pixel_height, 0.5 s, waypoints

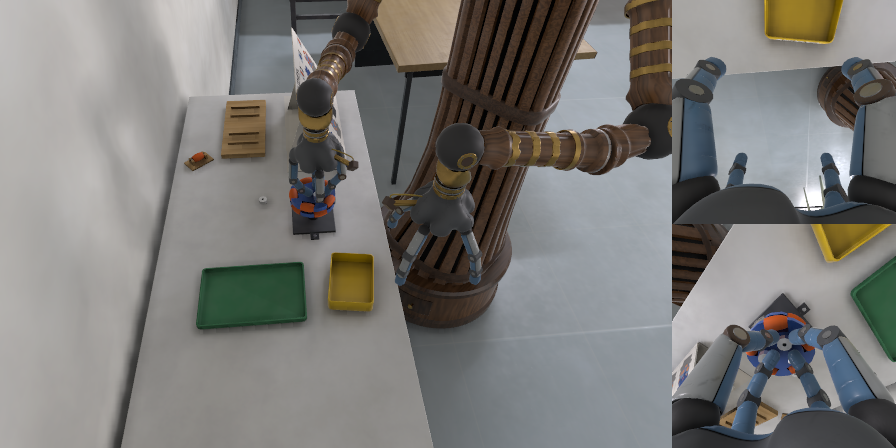R -34 859 882, 1 100 0, -99 1 -14, 26, tips 0 -23 179, 23 0 179, 0 23 178, -23 0 178. L 223 794 637, 0 100 0, -72 0 69, 195, tips 0 110 179, 110 0 179, 0 -110 179, -110 0 179. Base. Camera 991, 1 75 66, 100 -2 0

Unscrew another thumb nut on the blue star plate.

R317190129501618501500t500500500i500500500m500500500r500500500 L431247197 B500500500
